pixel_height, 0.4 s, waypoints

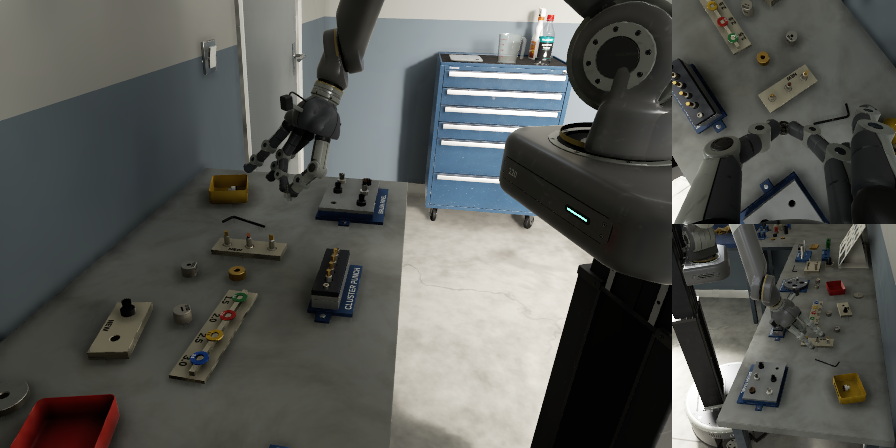R -85 359 910, -37 87 -32, -69 -2 73, 7, tips 0 -17 175, 30 102 174, 0 14 178, -30 96 176. Camera 483, 1 44 90, 100 -2 0

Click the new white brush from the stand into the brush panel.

R324177099501504500493t500510496i500506496m500483492r500500500
